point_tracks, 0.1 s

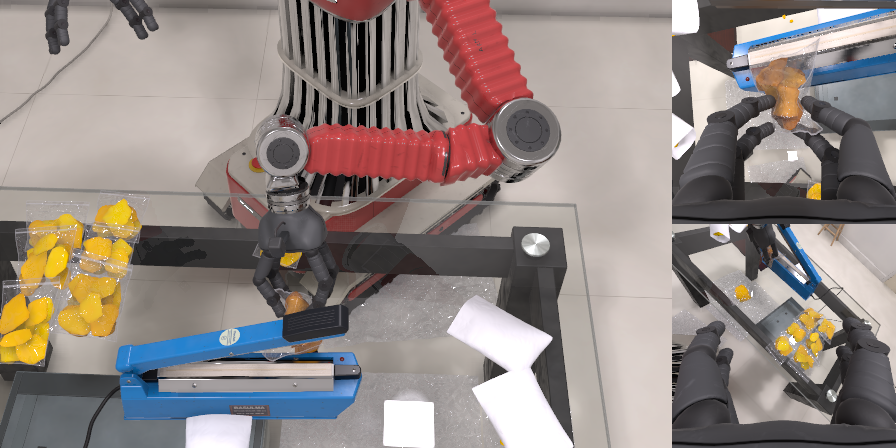R -349 -285 1374, 33 94 3, -74 27 -62, 126, tips 18 -74 147, 18 74 147, -18 74 147, -18 -74 147. L -50 113 1312, 9 92 37, -97 0 25, 27, tips 19 26 147, 18 -17 147, -18 -18 147, -18 17 147. Camera 1192, -2 -63 -78
0: (75.7, -43.2, 1.371)
1: (144.5, 26.1, 1.419)
2: (57.5, 40.2, 1.329)
3: (0.018, -0.074, 0.147)
4: (0.018, 0.074, 0.147)
5: (-0.018, 0.074, 0.147)
6: (-0.018, -0.074, 0.147)
10: (290.8, 224.6, 1.268)
11: (284.5, 301.5, 1.318)
12: (316.0, 302.2, 1.306)
13: (0.019, 0.026, 0.147)
14: (0.018, -0.017, 0.147)
15: (-0.018, -0.018, 0.147)
16: (-0.018, 0.017, 0.147)

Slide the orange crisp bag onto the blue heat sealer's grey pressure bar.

0: (75.7, -43.6, 1.370)
1: (144.5, 25.8, 1.419)
2: (57.5, 39.6, 1.328)
10: (284.4, 239.6, 1.251)
11: (279.2, 316.9, 1.301)
12: (308.7, 317.8, 1.290)
13: (0.018, 0.024, 0.146)
14: (0.018, -0.015, 0.146)
15: (-0.018, -0.017, 0.146)
16: (-0.018, 0.015, 0.146)
